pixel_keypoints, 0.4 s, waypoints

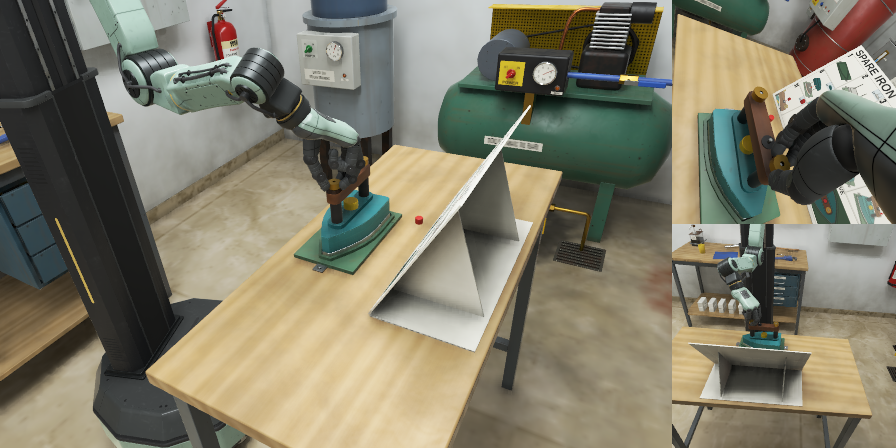R -4 -86 971, 6 84 54, 94 -24 26, 15, tips 19 38 148, 31 72 150, 7 72 149, -13 50 69. Base. Camera 1433, -7 -84 -54

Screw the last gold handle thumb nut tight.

R492348501492433507502434493t503520494i498491497m500493498r499502499 B500500500
